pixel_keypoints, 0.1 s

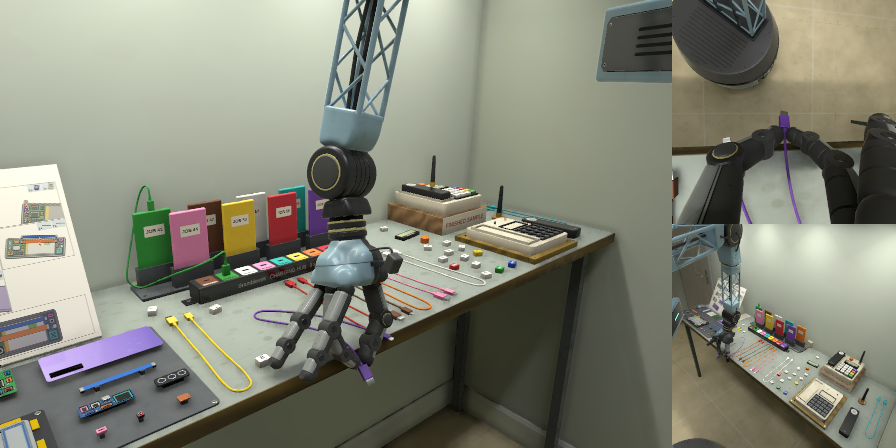R 35 198 750, 9 100 -2, -80 6 -60, 1, tips 0 -12 175, 30 113 167, 0 12 178, -30 126 155. Base. Camera 1231, 0 -96 -29

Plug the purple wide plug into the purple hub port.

R524556463537675463529678466t500509495i500503498m500491497r500501499 B500500500
